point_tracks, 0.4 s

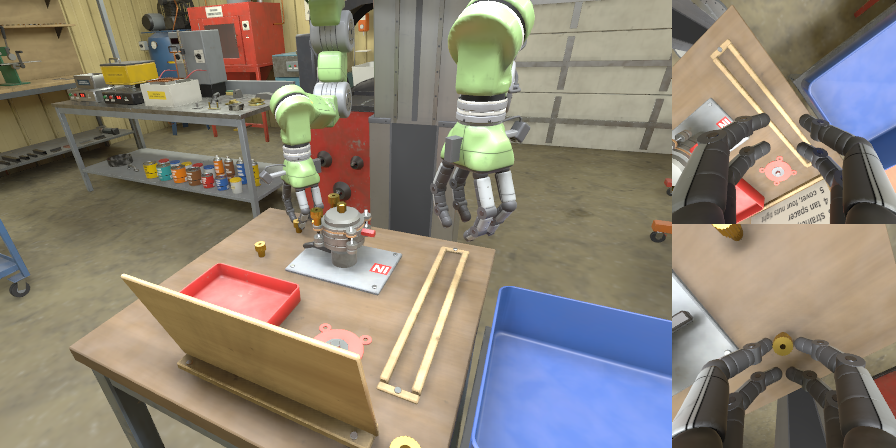R -75 -14 886, 6 88 47, -54 -37 76, 24, tips 18 -20 147, 18 20 147, -18 9 144, -18 -10 143. L 195 -2 554, 6 88 46, 42 40 -81, 32, tips 18 24 146, 18 -24 146, -18 -24 146, -18 24 146. Base. Camera 1251, -5 -88 -47
0: (298.1, 169.0, 0.830)
1: (307.6, 220.3, 0.869)
2: (299.0, 213.8, 0.902)
3: (0.018, -0.020, 0.147)
4: (0.018, 0.020, 0.147)
5: (-0.018, 0.009, 0.144)
6: (-0.018, -0.010, 0.143)
10: (476.1, 141.8, 0.498)
11: (479.7, 228.7, 0.533)
12: (454.9, 214.9, 0.575)
13: (0.018, 0.024, 0.146)
14: (0.018, -0.024, 0.146)
15: (-0.018, -0.024, 0.146)
16: (-0.018, 0.024, 0.146)
base: (0.000, 0.000, 0.000)

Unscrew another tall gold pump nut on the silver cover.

0: (291.9, 153.2, 0.807)
1: (301.0, 207.9, 0.841)
2: (294.3, 199.5, 0.884)
3: (0.018, -0.024, 0.146)
4: (0.018, 0.025, 0.146)
5: (-0.018, 0.023, 0.146)
6: (-0.018, -0.023, 0.146)
10: (403.8, 127.1, 0.573)
11: (398.1, 204.9, 0.608)
12: (404.4, 192.5, 0.651)
